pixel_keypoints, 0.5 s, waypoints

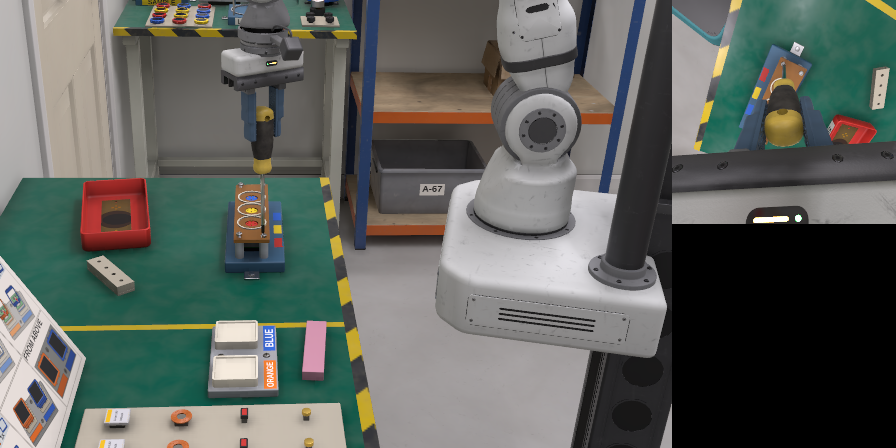R -108 -139 1286, -4 89 45, -82 23 -53, 31. Base. Camera 691, 4 -89 -45

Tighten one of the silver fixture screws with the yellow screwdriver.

R424240497424356494425364501 B500500500
